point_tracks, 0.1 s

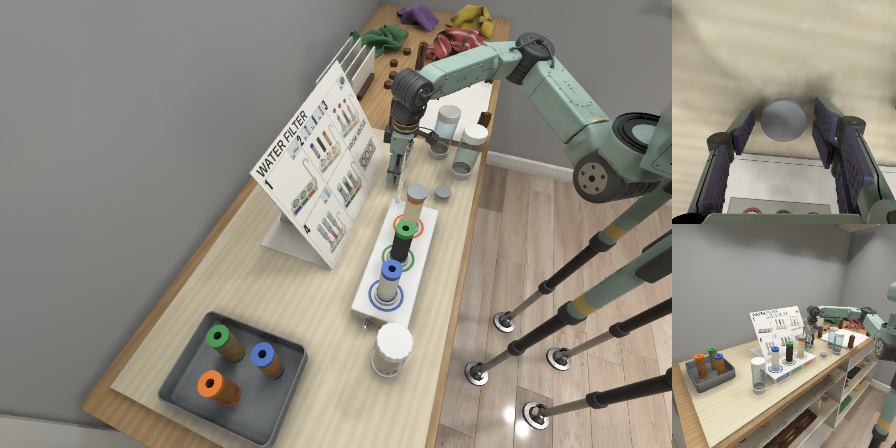R 172 -151 907, 2 58 81, -27 78 -56, 60. Base. Camera 685, -2 -59 -81
0: (402.4, 134.7, 0.809)
1: (398.3, 159.6, 0.929)
2: (393.6, 179.2, 0.884)
base: (0.000, 0.000, 0.000)

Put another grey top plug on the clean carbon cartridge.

0: (402.6, 134.3, 0.810)
1: (397.6, 162.6, 0.922)
2: (394.5, 175.7, 0.891)
